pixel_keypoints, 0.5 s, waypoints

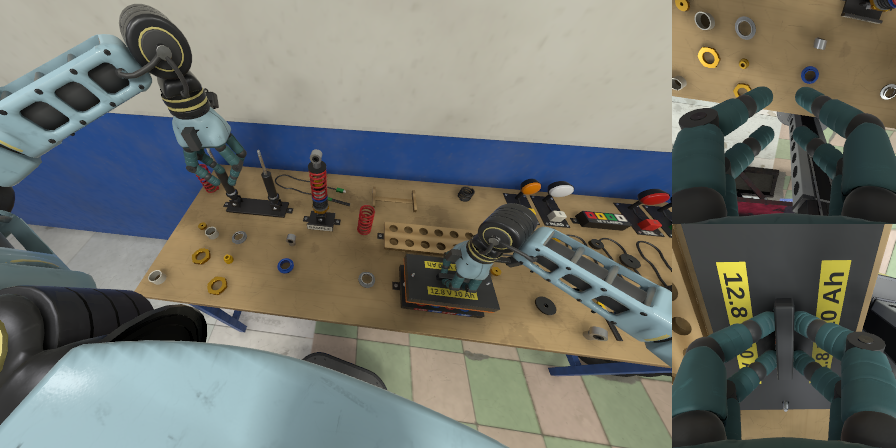R 297 135 570, 0 58 81, -13 81 -58, 7, tips 19 -11 129, 19 12 130, -19 12 130, -19 -11 130. L -231 -105 468, 0 58 81, 100 -3 2, 16, tips 18 16 131, 19 -16 131, -19 -16 131, -19 16 131. Base. Camera 1447, 0 -58 -81

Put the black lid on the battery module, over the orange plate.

R640544493614566500617587489t500495500i500505500m500505500r500495500 L322347621366417606347425588t500501500i500500499m500499500r500502500 B500500500
